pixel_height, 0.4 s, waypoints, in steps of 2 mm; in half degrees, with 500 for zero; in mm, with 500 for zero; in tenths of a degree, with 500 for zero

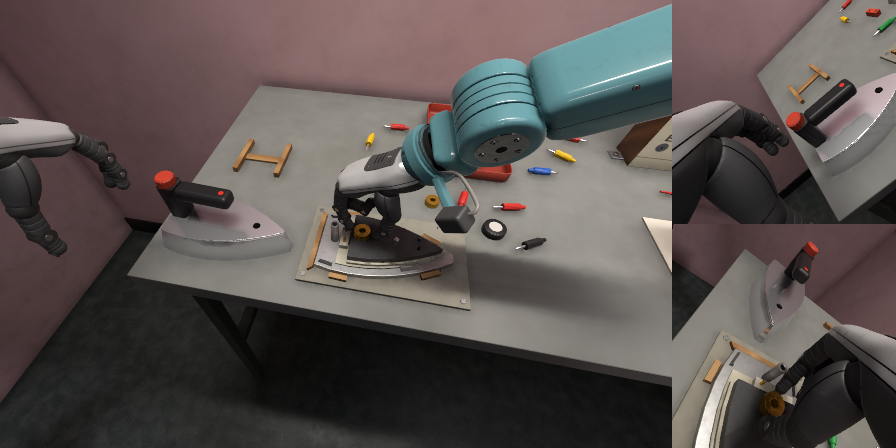R 38 349 279, 0 100 -1, -89 1 46, 15, tips 15 25 124, 15 68 126, 7 43 73. L -279 264 238, 0 100 0, -19 0 -98, 84, tips 15 3 124, 24 -96 125, 7 -97 125. Base. Camera 1202, 0 77 63, 100 0 0

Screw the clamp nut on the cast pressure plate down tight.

R362226426500446500501t500500500i500500500m500500500 L086208469501500499501t500501500i500499500m500500500 B500500500
